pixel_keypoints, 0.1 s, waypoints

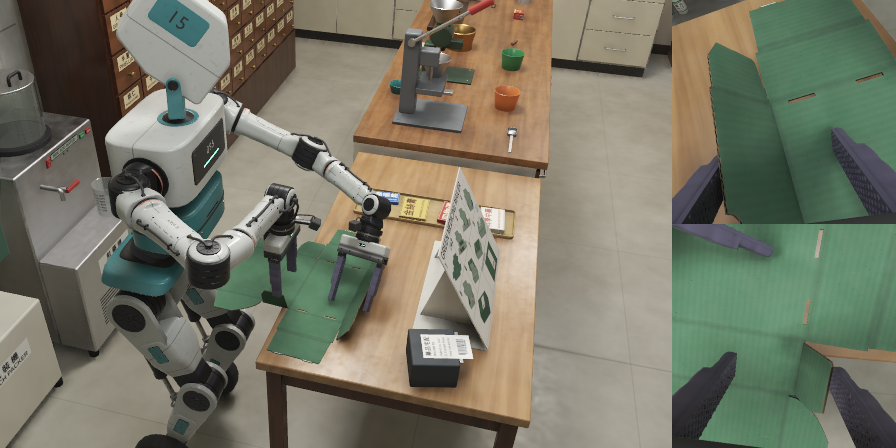R -134 144 1796, -1 80 60, -32 57 -76, 91. L 35 203 1819, -28 96 -1, -89 -25 39, 91. Base. Camera 2033, 2 -82 -58

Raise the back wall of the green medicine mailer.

R451519515462546516448588525 L524554503495612502530627504 B500500500
